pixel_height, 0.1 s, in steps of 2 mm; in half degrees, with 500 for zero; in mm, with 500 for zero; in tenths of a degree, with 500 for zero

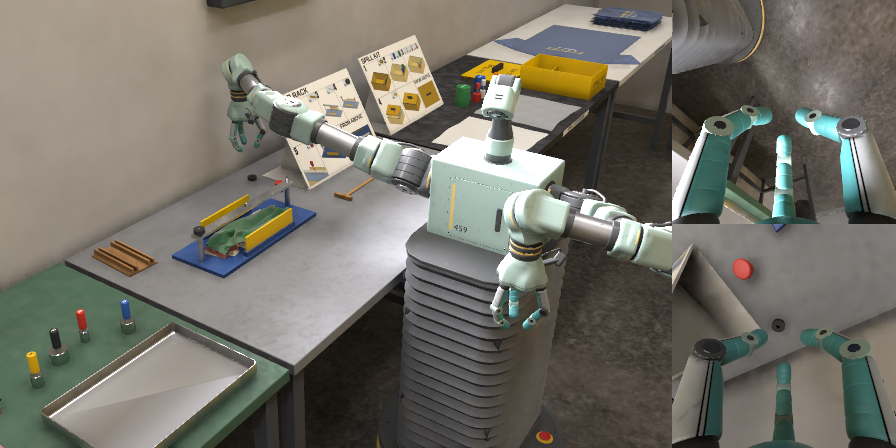R -273 858 2107, 5 100 7, -99 4 11, 42, tips 0 -29 147, 25 15 147, -25 14 147. L 355 851 1183, 0 100 0, 83 0 -56, 31, tips 0 23 147, 20 -12 147, -21 -12 146. Base. Camera 1822, 0 48 88, 100 0 0

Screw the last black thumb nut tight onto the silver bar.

R249145471502503500499t500500499i501500500m501500500 L515318485500500500501i500500500m500499500 B500500500
